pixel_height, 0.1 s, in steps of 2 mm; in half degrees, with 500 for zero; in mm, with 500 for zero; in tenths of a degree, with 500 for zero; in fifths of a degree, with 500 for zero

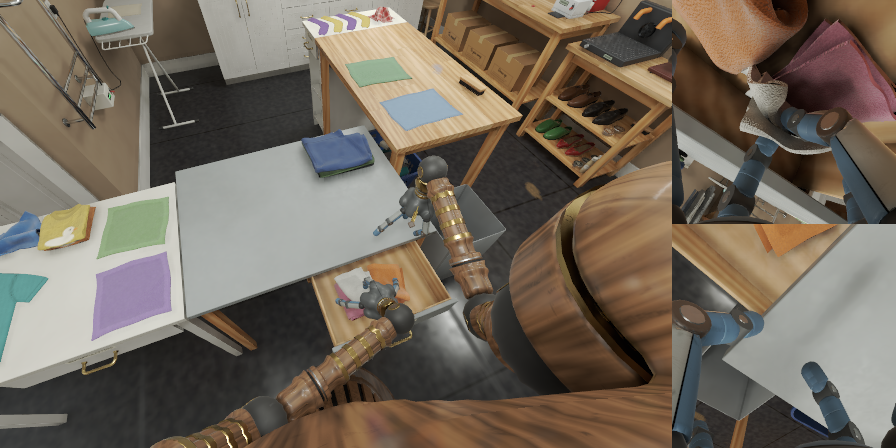R 281 866 581, 0 100 0, -34 0 94, 59, tips 0 -39 178, 146 0 157, 0 40 179, -144 0 160. L 117 1005 371, -20 80 57, 28 61 -75, 5, tips 0 9 179, 116 0 177, 0 -15 179, -116 0 177. Base. Head -20 56. Camera 1766, 0 83 56, 100 0 0

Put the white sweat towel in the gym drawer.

R410223450500500500501t500500500m500500500r497500497 L368292376492500497495t500466474i501500499m500545463r500500500 B500500500 E501500
